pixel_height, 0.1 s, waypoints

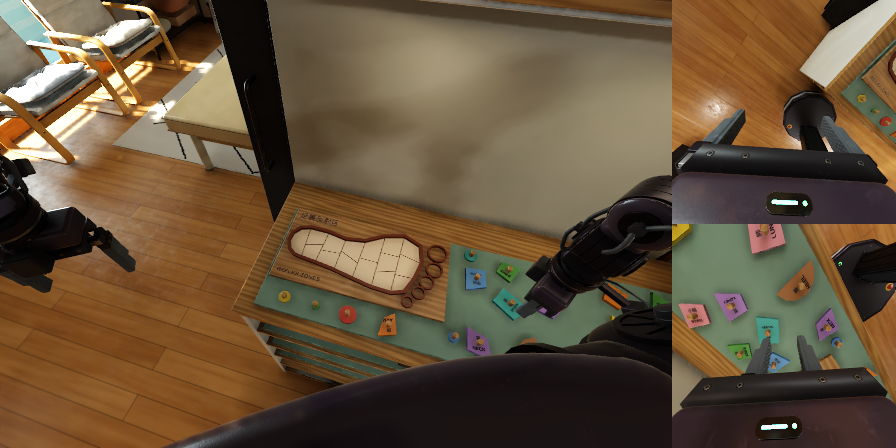R 376 567 216, 0 100 0, -75 0 -67, 37. L -385 424 209, 0 100 0, 96 0 29, 110. Base. Camera 680, 0 81 58, 100 0 0

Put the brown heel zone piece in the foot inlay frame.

R543343084500472500489 L085272256500500500500 B500500500
